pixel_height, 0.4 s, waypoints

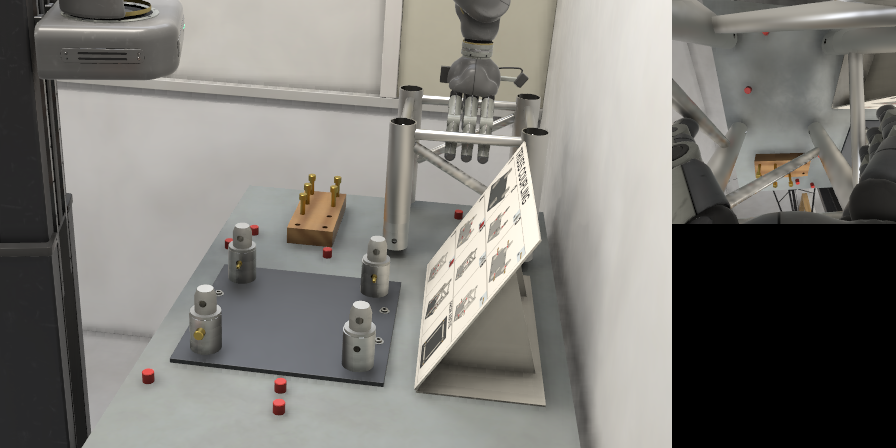R 281 583 1712, -2 100 -8, -14 -8 -99, 152, tips 0 -118 157, 30 119 160, 0 118 160, -30 118 160. Base. Camera 775, 2 41 91, 100 -4 0

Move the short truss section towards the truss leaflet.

R465148184501500501500t500494494i500510491m500510491r500509492 B500500500
